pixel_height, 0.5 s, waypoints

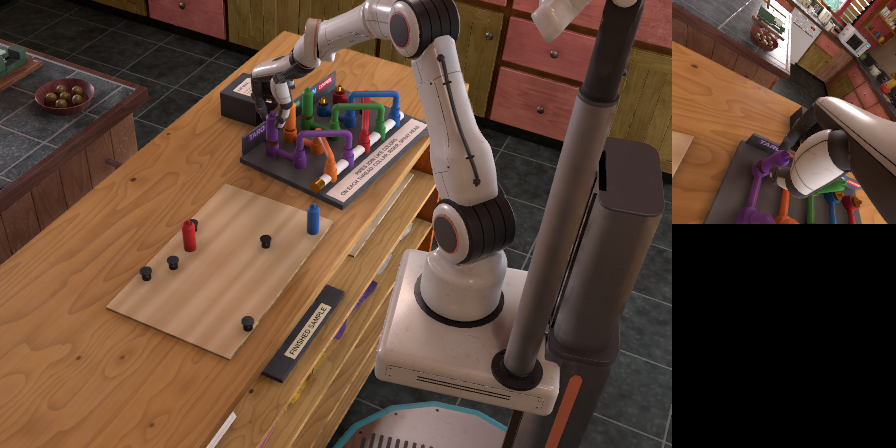R -104 1113 1669, 0 100 1, -73 0 69, 13, tips 22 42 176, 22 90 177, 10 64 91, -14 60 82, -32 58 74. Base. Camera 1234, 3 65 76, 100 -5 0

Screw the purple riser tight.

R271117121500500500488t481509500i519492500m500499504r500500504l501499504 B500500500
